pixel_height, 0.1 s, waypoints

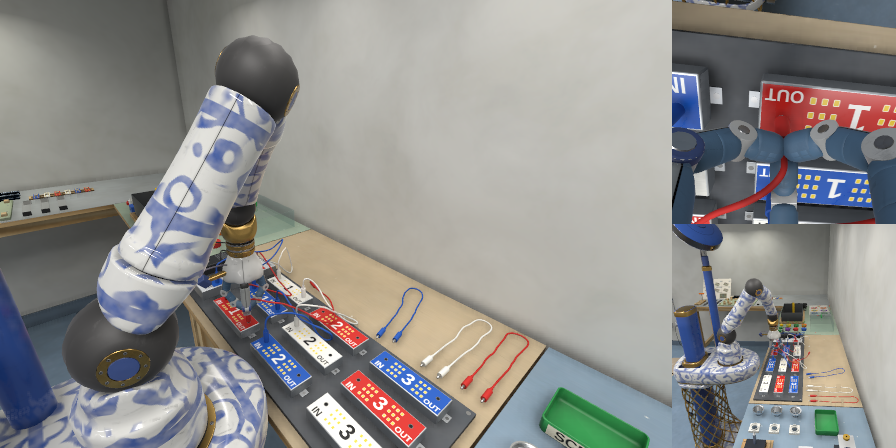R -201 469 627, -1 100 0, -30 0 95, 1, tips 0 -8 133, 7 4 134, -8 5 134. Base. Camera 538, 1 37 93, 100 -1 0

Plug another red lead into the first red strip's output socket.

R246310063500500500499t500504498i494496495m507496495 B500499500
